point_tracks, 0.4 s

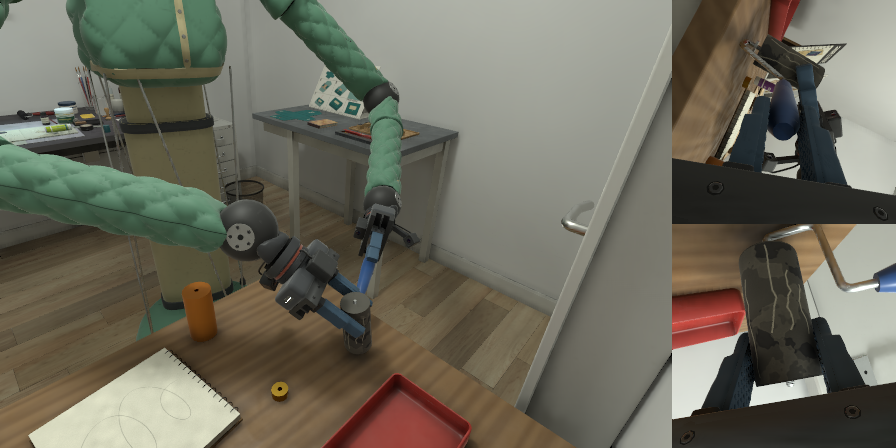R 35 137 559, 78 62 14, 29 -54 79, 43. L 65 73 699, -20 57 -80, 20 -77 -60, 23. Base. Camera 472, 3 -88 -48
0: (295.0, 266.5, 0.542)
1: (352.8, 330.3, 0.534)
2: (362.8, 299.4, 0.584)
10: (376.9, 225.2, 0.795)
11: (372.5, 253.4, 0.686)
12: (366.7, 269.6, 0.712)
base: (0.000, 0.000, 0.000)

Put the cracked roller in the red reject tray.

0: (287.5, 226.0, 0.504)
1: (350.7, 291.5, 0.500)
2: (359.9, 266.5, 0.541)
10: (376.9, 225.1, 0.794)
11: (371.9, 255.2, 0.689)
12: (367.4, 267.9, 0.709)
